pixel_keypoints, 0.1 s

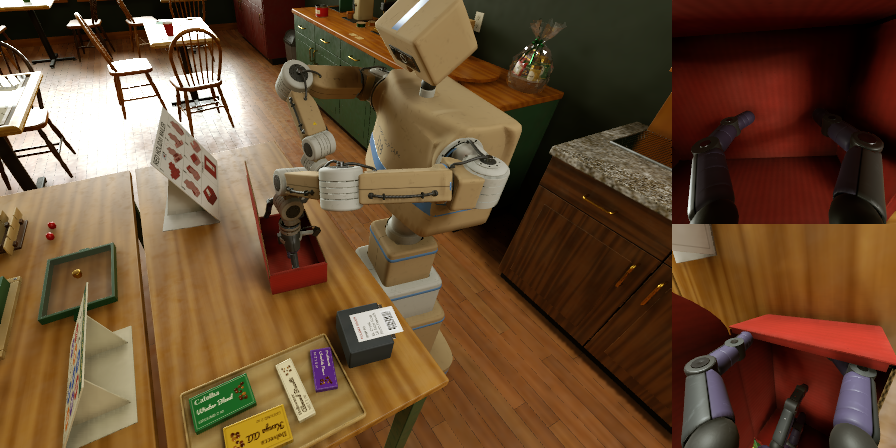R -187 -18 1156, -53 69 49, 82 28 50, 67, tips 0 -43 146, 0 41 146. L -134 124 1077, -4 75 66, 29 64 -71, 66, tips 0 41 146, 0 -42 146. Base. Camera 825, 2 -75 -66

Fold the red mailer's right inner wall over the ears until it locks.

R458455508433490517455498509t500515501i500512500 L455521508460576509455550504t500504501i500506502
